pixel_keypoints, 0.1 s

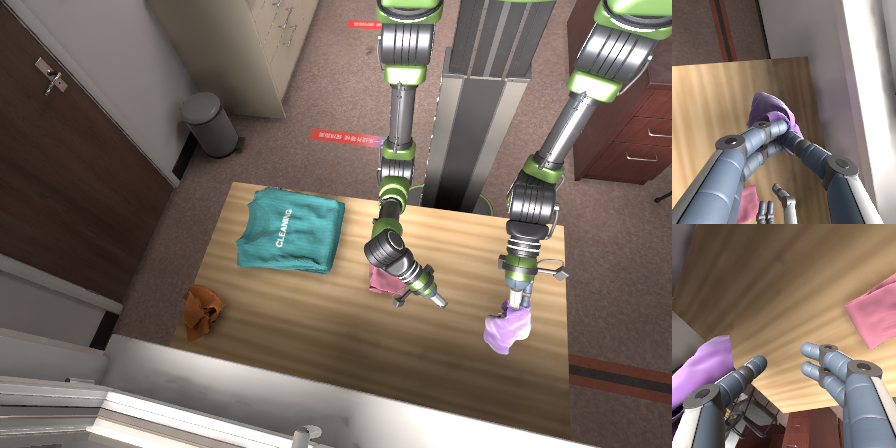R 257 196 1032, 45 47 76, -60 -48 64, 36, tips 0 -27 146, 12 26 147, -12 26 146. L 406 172 851, 26 74 62, -51 65 -56, 0, tips 0 5 145, 12 -6 147, -12 -7 147. Base. Camera 2022, -11 -44 -89

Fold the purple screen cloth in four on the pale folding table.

R586568506606608500586591504t500500499i500500499m500500500 L682562497679622497682612497t500483491i500515493m500514494 B500500500
